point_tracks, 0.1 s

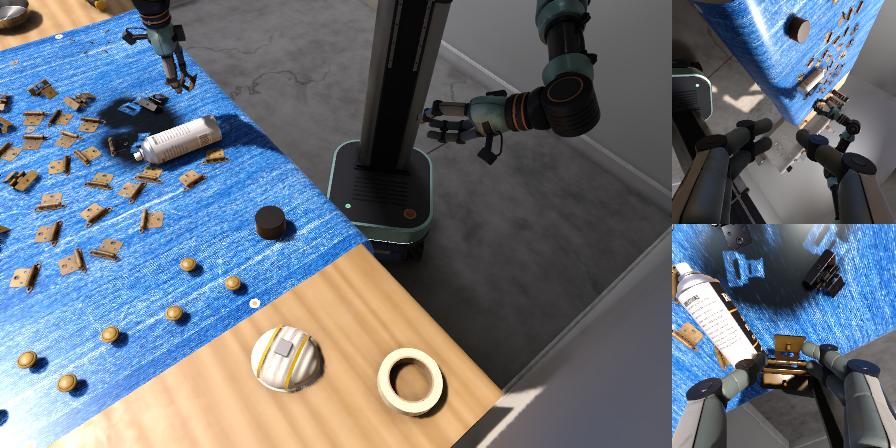R -376 -343 1074, 1 57 82, -17 -81 56, 39, tips 0 -27 146, 12 27 147, -12 31 147. L 173 -183 824, -74 -4 67, -64 -27 -72, 25, tips 0 22 145, 12 -20 147, -12 -20 147. Camera 1598, 5 -59 -81
0: (160.8, 32.6, 0.976)
1: (176.7, 86.7, 1.058)
2: (177.4, 71.1, 1.091)
3: (0.000, -0.027, 0.146)
4: (0.012, 0.027, 0.147)
5: (-0.012, 0.031, 0.147)
10: (494.0, 114.5, 0.744)
11: (423.5, 117.3, 0.808)
12: (435.6, 128.0, 0.840)
13: (0.000, 0.022, 0.145)
14: (0.012, -0.020, 0.147)
15: (-0.012, -0.020, 0.147)

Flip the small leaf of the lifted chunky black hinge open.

0: (170.5, 26.4, 0.940)
1: (189.3, 80.3, 1.028)
2: (190.4, 68.1, 1.052)
3: (0.000, -0.020, 0.144)
4: (0.012, 0.022, 0.146)
5: (-0.012, 0.024, 0.146)
10: (492.6, 116.0, 0.745)
11: (424.1, 122.4, 0.817)
12: (438.0, 132.0, 0.847)
13: (0.000, 0.022, 0.146)
14: (0.012, -0.021, 0.147)
15: (-0.012, -0.021, 0.147)
